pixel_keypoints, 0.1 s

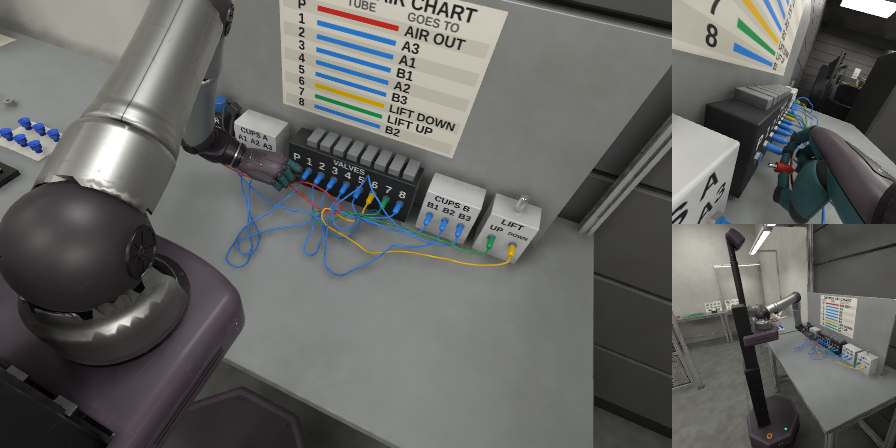R -110 -106 943, 41 42 81, 87 9 -49, 1, tips 17 34 106, 21 56 109, 7 45 62, -10 43 55, -22 42 51. Base. Camera 1584, 7 -65 -76

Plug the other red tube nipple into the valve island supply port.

R426391502452435498456435501t501506497i499491494m500500500r500500500l500500500 B500500500
